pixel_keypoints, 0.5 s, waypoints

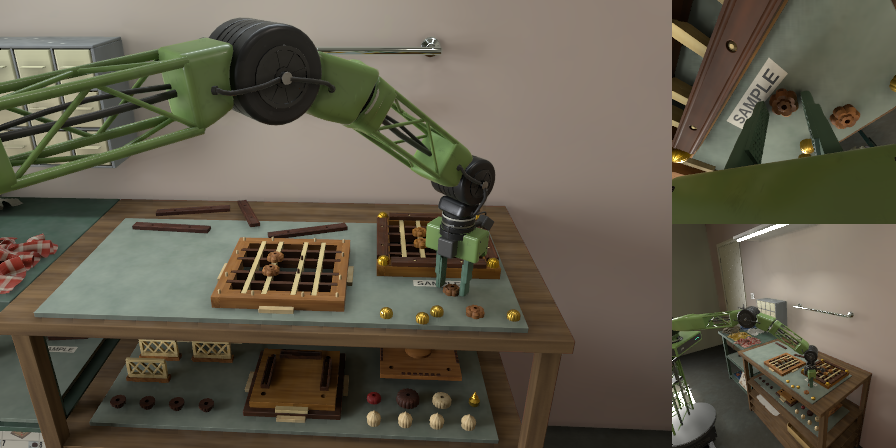R 235 132 1143, 1 90 43, 76 27 -59, 42. Base. Camera 625, -1 -91 -42

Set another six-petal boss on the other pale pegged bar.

R619520502609596492619602512 B500500500
